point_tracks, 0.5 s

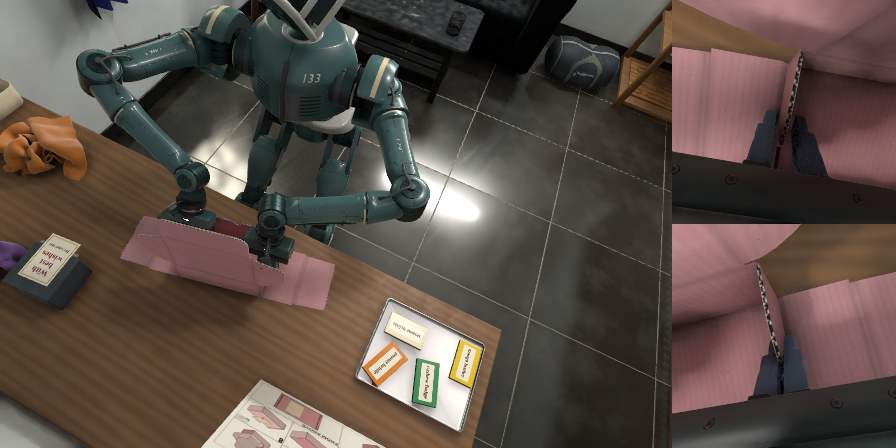R -378 70 1005, -21 86 46, -97 -26 4, 3. L -177 117 998, -18 69 70, -95 -30 4, 18. Base. Camera 974, 11 -48 -87
0: (190.0, 209.5, 0.950)
1: (192.3, 251.5, 1.005)
2: (183.9, 249.2, 1.006)
10: (268.9, 237.6, 0.914)
11: (258.8, 266.8, 0.998)
12: (272.8, 271.2, 0.997)
base: (0.000, 0.000, 0.000)

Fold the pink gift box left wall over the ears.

0: (192.1, 213.3, 0.964)
1: (192.6, 254.6, 1.018)
2: (185.2, 252.4, 1.019)
10: (288.9, 237.4, 0.831)
11: (282.6, 258.7, 0.935)
12: (293.7, 261.9, 0.935)
